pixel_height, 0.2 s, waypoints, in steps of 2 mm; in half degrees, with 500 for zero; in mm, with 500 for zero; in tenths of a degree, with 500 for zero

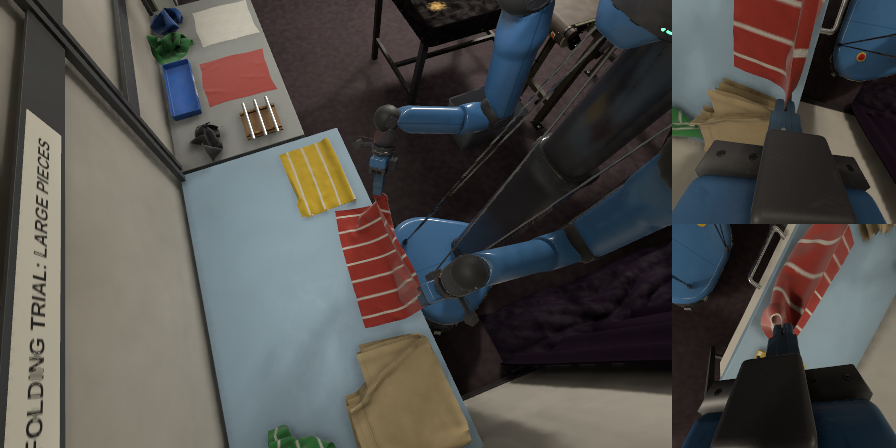R 100 878 504, -7 84 -54, -38 -52 -76, 3. L 207 879 163, -22 97 -7, 92 23 32, 3. Base. Camera 1826, -4 91 41, 100 4 0

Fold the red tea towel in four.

R375191471501497500499 L418301471501504496497 B500500500
